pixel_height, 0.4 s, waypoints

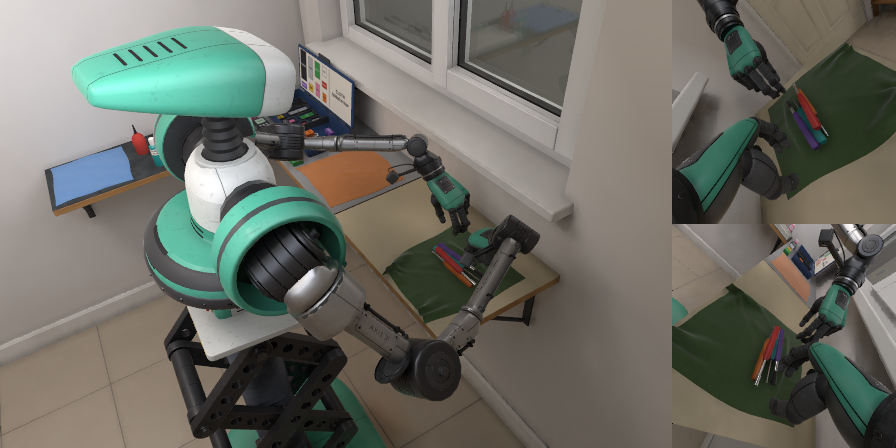R 246 894 857, 13 99 7, -37 -2 93, 40, tips 15 20 124, 24 74 125, 6 74 125, -10 40 66, -22 39 59. L 197 904 1028, 14 99 7, -55 2 84, 40, tips 15 -20 125, 24 -74 125, 6 -75 125, -10 -40 66, -21 -39 59. Base. Camera 956, -7 65 76, 99 10 0

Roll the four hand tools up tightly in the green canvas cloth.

R506261040501501498501t500500500i500500500m500500500r500500500l500500500 L461222037500500499501t500500500i500500500m500500500r500500500l501500499 B500500500
